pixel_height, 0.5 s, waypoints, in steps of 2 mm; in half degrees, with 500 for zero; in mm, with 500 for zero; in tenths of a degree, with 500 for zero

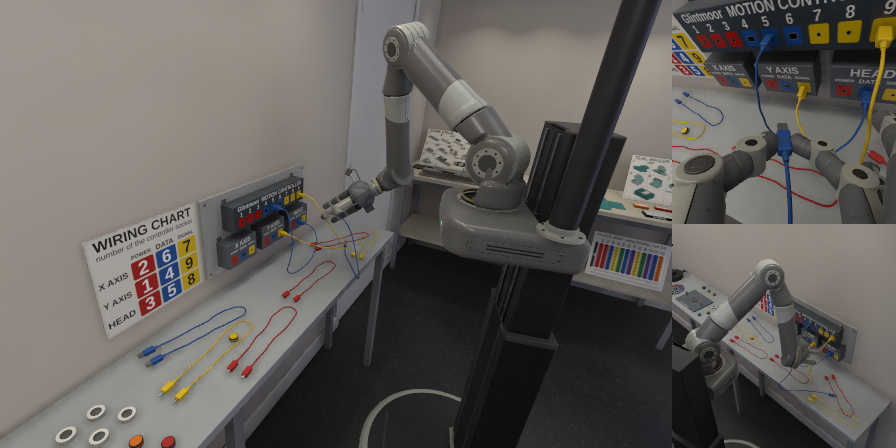R -2 478 1144, -83 56 -5, 14 30 94, 8, tips 0 -16 174, 30 95 176, 0 15 178, -30 95 176. Base. Camera 1523, 2 41 91, 100 -6 0

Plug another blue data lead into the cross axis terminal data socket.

R309230492544547526492t500528485m500455472r500500500 B500500500
